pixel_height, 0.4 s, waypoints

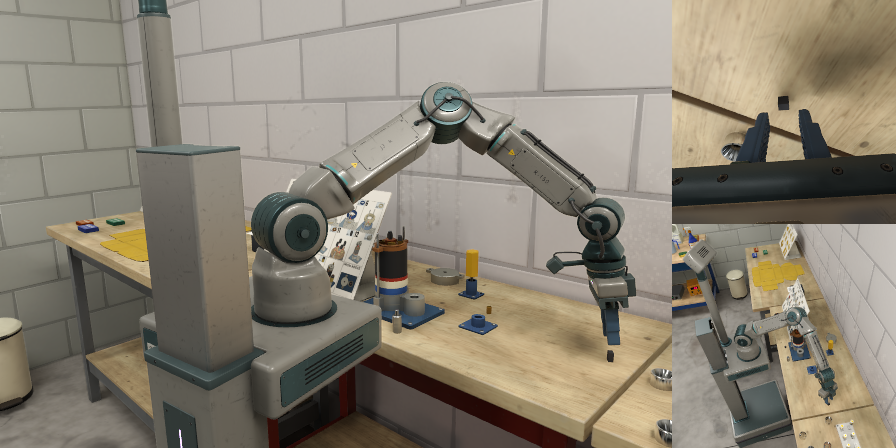R 508 445 935, 15 99 -4, 27 0 96, 30. Base. Camera 500, -1 22 97, 100 3 0

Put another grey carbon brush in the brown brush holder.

R611339042504501515500 B500500500
